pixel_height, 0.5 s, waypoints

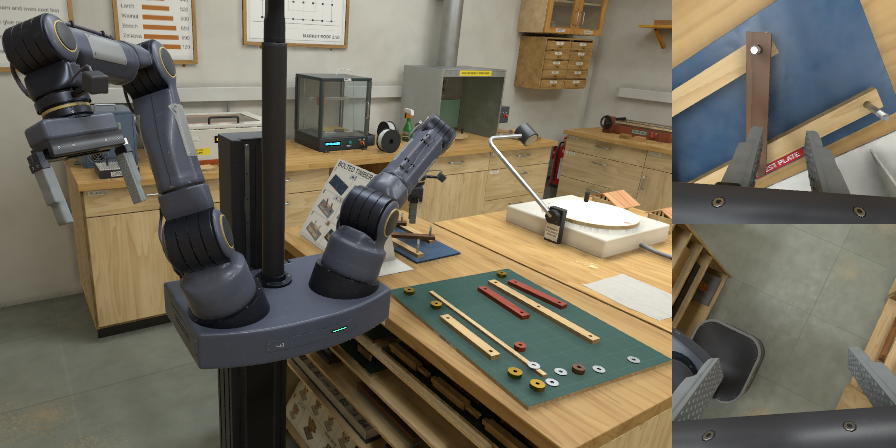R -312 234 708, 36 91 -20, -48 0 -88, 110. L 283 569 1719, 1 100 0, -7 0 -100, 36. Base. Camera 675, 1 33 94, 100 -4 0

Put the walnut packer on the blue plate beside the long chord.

R102204441 L451236109500513500500 B500500500
